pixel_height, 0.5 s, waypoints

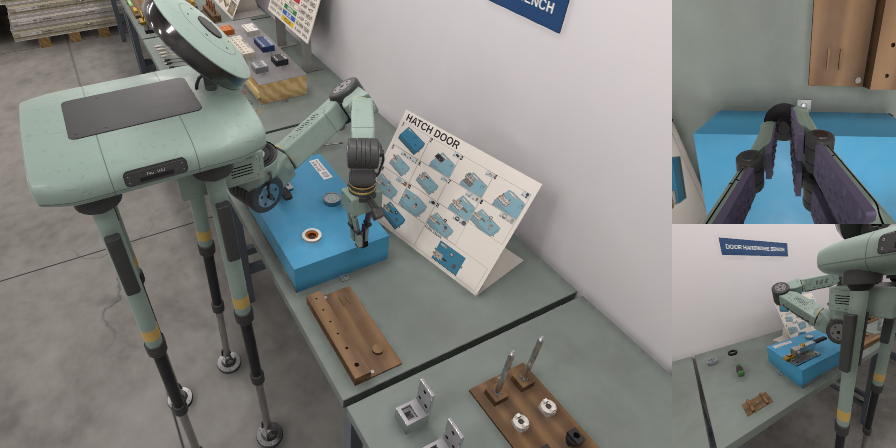R 60 883 940, 1 100 -1, -89 0 -46, 11. Base. Camera 1042, 0 67 74, 100 0 0

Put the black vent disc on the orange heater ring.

R360235160500500500496 B482527499
